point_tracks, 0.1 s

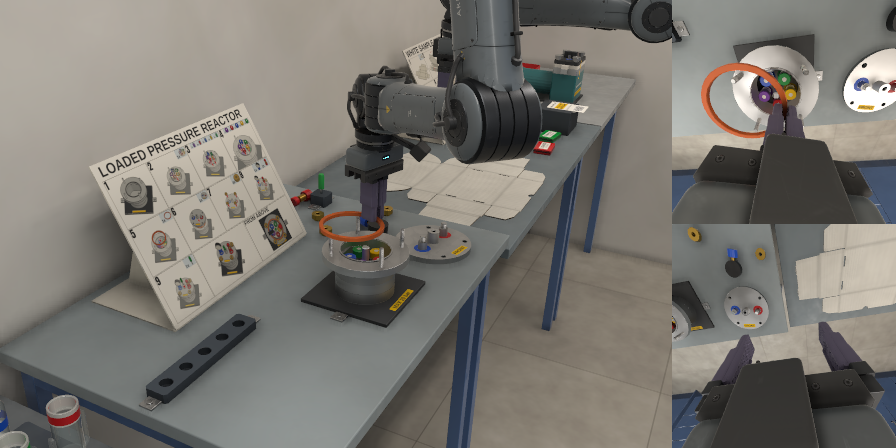R 242 -264 1514, -1 90 43, 47 -38 80, 94. L 64 -21 1283, -1 91 42, 72 -28 63, 7. Base. Camera 1510, 1 -90 -43
0: (456.9, 36.0, 1.462)
1: (442.5, 101.6, 1.469)
2: (461.3, 88.5, 1.560)
10: (374.2, 145.7, 1.232)
11: (377.1, 208.8, 1.291)
12: (366.3, 213.1, 1.274)
base: (0.000, 0.000, 0.000)

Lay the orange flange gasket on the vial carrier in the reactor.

0: (457.0, 36.0, 1.463)
1: (442.6, 101.6, 1.469)
2: (461.4, 88.5, 1.560)
10: (382.2, 149.0, 1.262)
11: (382.4, 210.6, 1.321)
12: (376.4, 214.3, 1.306)
